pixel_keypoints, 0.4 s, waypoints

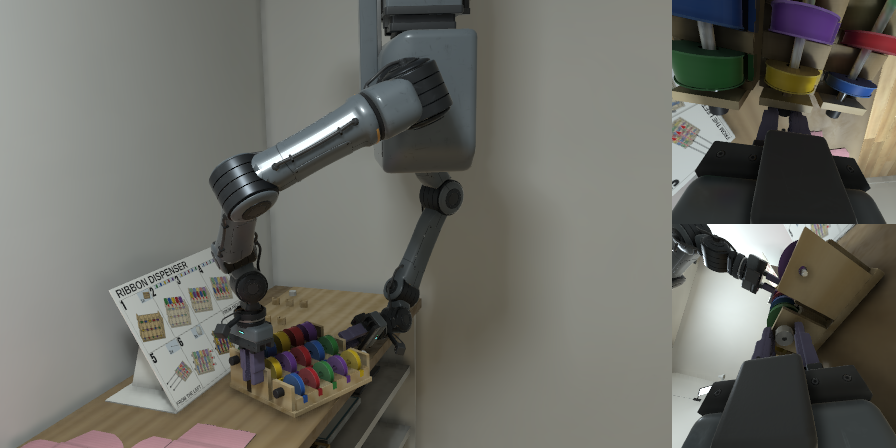R 13 289 1648, -70 16 -69, -41 71 58, 31. L -180 330 1457, 2 98 20, 71 13 -69, 19. Base. Camera 677, -3 -98 -20

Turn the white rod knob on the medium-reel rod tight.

R537654500510672501500675499 L414648500419727504414723495 B500500500
